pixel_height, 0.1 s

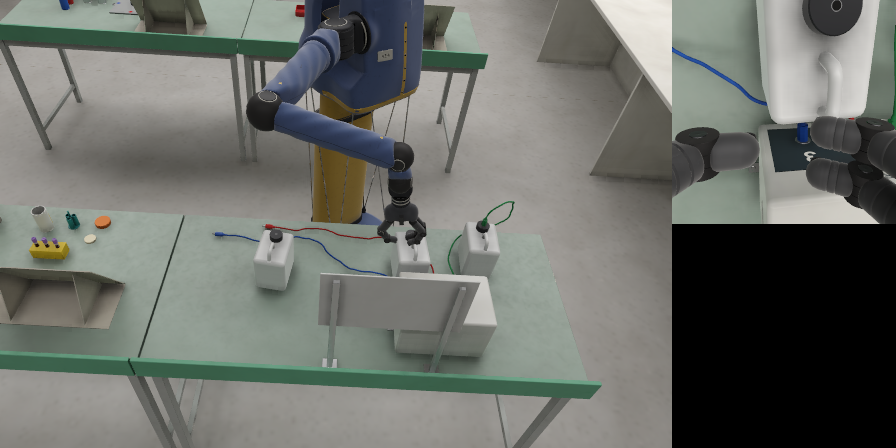R 297 1334 1194, 16 98 -7, 98 -17 -6, 31, tips 0 -27 158, 15 26 160, -15 26 160. Base. Camera 1577, 4 73 69, 100 -5 0

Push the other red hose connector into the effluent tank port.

R384234239502517497499t500500500i500500500m500500500 B500500500
